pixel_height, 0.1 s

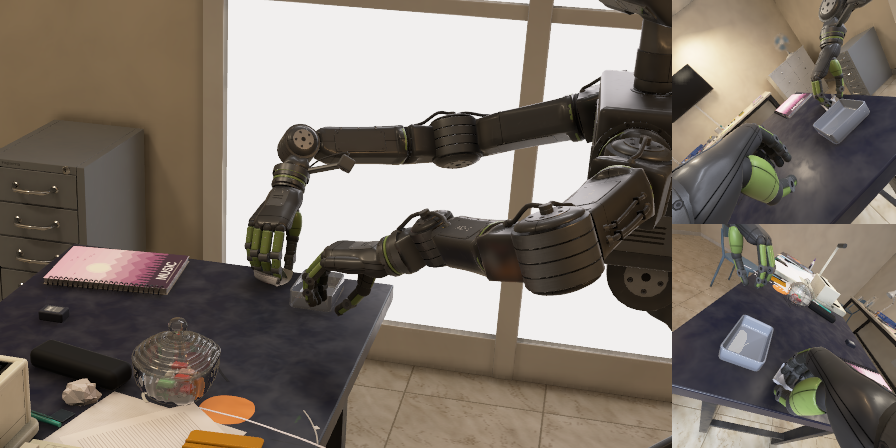R -56 742 1777, 9 99 -14, -43 -8 -90, 16, tips 20 49 122, 21 86 126, 5 74 125, -12 74 121, -28 77 109. L 22 692 1537, -33 93 17, 82 37 -43, 19, tips 15 -30 124, 21 -64 125, 4 -64 126, -12 -64 121, -27 -66 109. Camera 756, 1 35 94, 100 -4 0

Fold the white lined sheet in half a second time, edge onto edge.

R285271006488499498501t500499500i500503500m500497500r500501500l500500500 L330300064500500500501t500501501i500499500m500500500r500500500l500500500
